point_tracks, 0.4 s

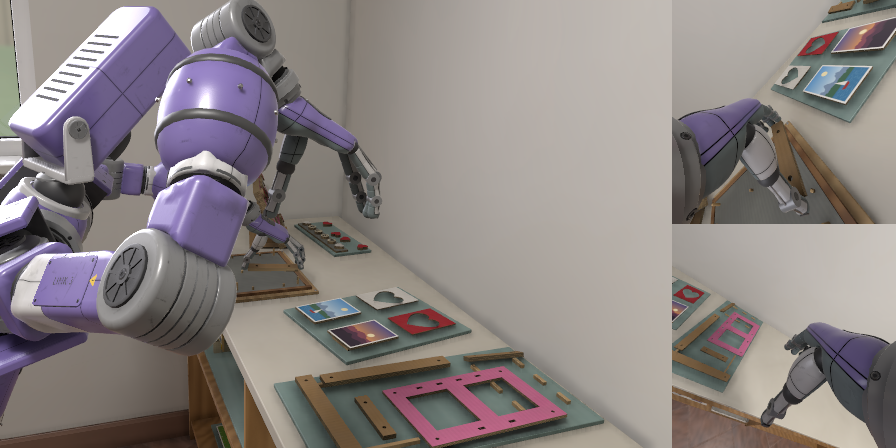R -20 -21 811, -4 96 29, 96 -4 27, 96, tips 15 -12 123, 21 106 124, 4 106 125, -13 107 122. L -154 106 1658, -3 93 38, -99 3 -15, 96, tips 15 24 116, 21 -114 120, 4 -114 121, -13 -109 121. Base. Camera 661, 4 -96 -29
0: (321.7, 106.2, 0.777)
1: (271.3, 207.5, 0.796)
2: (363.9, 204.1, 0.827)
3: (0.015, -0.012, 0.123)
4: (0.021, 0.106, 0.124)
5: (0.004, 0.106, 0.125)
6: (-0.013, 0.107, 0.122)
10: (272.7, 221.0, 1.613)
11: (249.3, 266.8, 1.649)
12: (296.1, 264.9, 1.667)
13: (0.015, 0.024, 0.116)
14: (0.021, -0.114, 0.120)
15: (0.004, -0.114, 0.121)
16: (-0.013, -0.109, 0.121)
base: (0.000, 0.000, 0.000)

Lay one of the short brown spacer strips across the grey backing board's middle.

0: (322.4, 106.6, 0.777)
1: (272.0, 208.0, 0.795)
2: (364.7, 204.5, 0.827)
10: (273.1, 221.1, 1.612)
11: (249.6, 266.8, 1.649)
12: (296.4, 265.0, 1.667)
13: (0.016, 0.023, 0.117)
14: (0.021, -0.113, 0.119)
16: (-0.012, -0.110, 0.120)
base: (-0.017, -0.001, 0.085)
